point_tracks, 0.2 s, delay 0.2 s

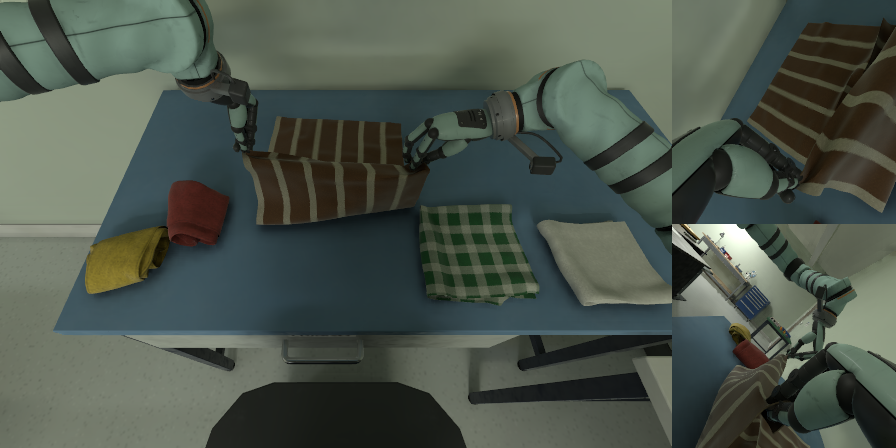R 122 -96 480, -49 46 74, -87 -24 -43, 0, tips 10 36 104, 18 38 104, 2 43 106. L -147 -124 493, -10 75 65, -30 60 -74, 0, tips 12 -42 103, 18 -44 106, 4 -32 100. Base. Head 0 48. Camera 1298, 0 -52 -86
0: (477.0, 104.8, 0.391)
1: (417.8, 163.8, 0.484)
2: (408.0, 159.6, 0.476)
3: (0.010, 0.036, 0.104)
4: (0.018, 0.038, 0.104)
5: (0.002, 0.043, 0.106)
10: (234.9, 64.3, 0.415)
11: (239.9, 148.2, 0.486)
12: (246.3, 143.0, 0.501)
13: (0.012, -0.042, 0.103)
14: (0.018, -0.044, 0.106)
15: (0.004, -0.032, 0.100)
base: (0.000, 0.000, 0.000)
head: (0.000, 0.839)

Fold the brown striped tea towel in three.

0: (494.2, 95.4, 0.351)
1: (425.0, 160.6, 0.445)
2: (414.6, 155.6, 0.436)
3: (0.017, 0.066, 0.086)
4: (0.015, 0.020, 0.093)
5: (0.004, 0.030, 0.099)
10: (210.3, 53.0, 0.355)
11: (228.4, 142.9, 0.443)
12: (236.1, 135.2, 0.455)
13: (0.018, -0.070, 0.086)
14: (0.015, -0.018, 0.093)
15: (0.004, -0.029, 0.098)
head: (0.000, 0.836)
